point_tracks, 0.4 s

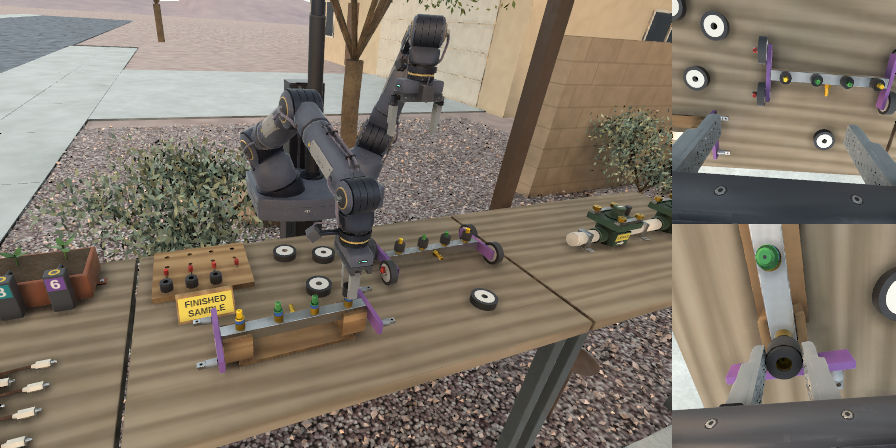R 29 141 842, -6 88 47, -30 -47 83, 31. L 193 -239 966, -6 88 47, 93 -11 34, 110. Base. Camera 641, 6 -88 -47
0: (352.9, 240.3, 0.785)
1: (352.1, 294.0, 0.821)
2: (344.6, 280.0, 0.863)
10: (419.2, 78.9, 0.909)
11: (432.9, 128.2, 0.988)
12: (388.4, 129.7, 0.944)
base: (0.000, 0.000, 0.000)

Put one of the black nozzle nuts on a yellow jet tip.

0: (352.5, 245.1, 0.790)
1: (349.5, 293.8, 0.838)
2: (346.5, 288.3, 0.855)
10: (419.1, 78.9, 0.909)
11: (432.9, 128.2, 0.988)
12: (388.5, 129.7, 0.944)
